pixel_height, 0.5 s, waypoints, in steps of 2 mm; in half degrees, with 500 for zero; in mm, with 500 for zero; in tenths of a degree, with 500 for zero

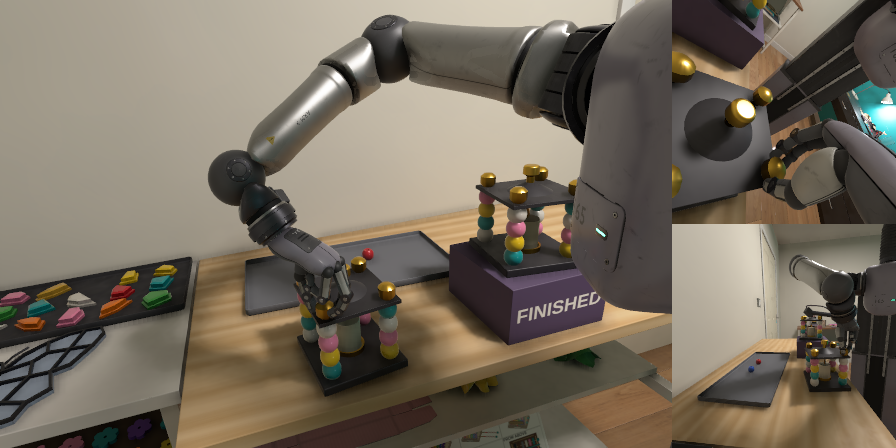R -40 286 445, 0 100 0, 91 0 -41, 16, tips 9 25 104, 21 53 104, 5 53 104, -9 36 47. Base. Camera 1239, -3 36 93, 100 9 0

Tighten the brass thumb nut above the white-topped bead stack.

R325298482501493500511t499493499i500506500m500506500r500500500 B500500500
